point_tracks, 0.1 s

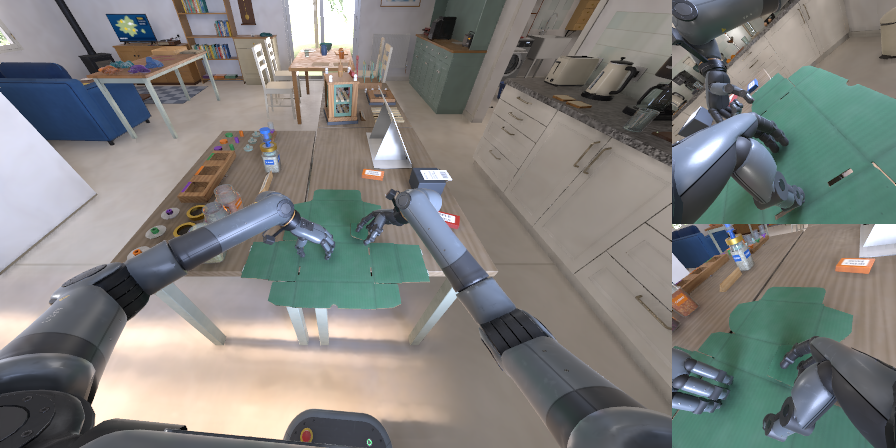R 92 38 740, -63 74 21, -11 -36 92, 46, tips 17 4 122, 27 89 123, 6 44 75, -13 40 67. L -68 96 724, 1 70 71, -100 0 1, 63, tips 17 -7 123, 27 -86 125, 6 -87 125, -16 -86 121. Base. Head 4 45. Camera 1420, 0 -70 -71
0: (387.7, 206.9, 0.714)
1: (365.3, 238.8, 0.709)
2: (360.7, 230.6, 0.770)
3: (0.017, 0.004, 0.122)
4: (0.027, 0.089, 0.123)
5: (0.006, 0.044, 0.075)
6: (-0.013, 0.040, 0.067)
10: (310.7, 227.3, 0.639)
11: (301.1, 252.8, 0.725)
12: (326.7, 252.7, 0.724)
13: (0.017, -0.007, 0.123)
14: (0.027, -0.086, 0.125)
15: (0.006, -0.087, 0.125)
16: (-0.016, -0.086, 0.121)
base: (0.000, 0.000, 0.000)
head: (0.069, 0.792)

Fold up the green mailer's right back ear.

0: (395.7, 200.9, 0.698)
1: (372.8, 233.5, 0.693)
2: (367.5, 225.5, 0.754)
5: (0.006, 0.044, 0.074)
10: (309.9, 231.0, 0.651)
11: (301.3, 256.1, 0.736)
12: (325.8, 256.0, 0.735)
13: (0.015, -0.011, 0.124)
15: (0.006, -0.088, 0.125)
base: (0.000, 0.000, -0.001)
head: (0.067, 0.794)
